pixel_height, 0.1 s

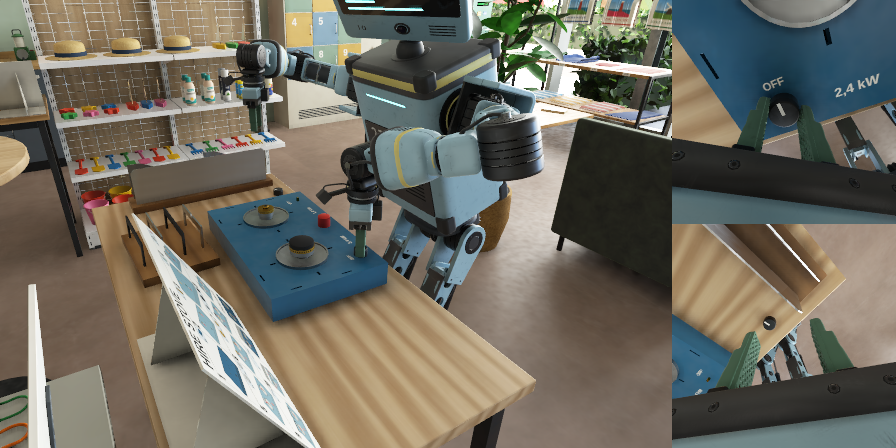R -254 398 1457, -1 100 -1, 6 1 100, 54. L 58 532 913, 1 100 0, 10 0 99, 31. Base. Camera 614, 0 46 89, 100 0 0

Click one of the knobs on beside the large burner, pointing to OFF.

R255124215 L360249073500500500469 B500500500
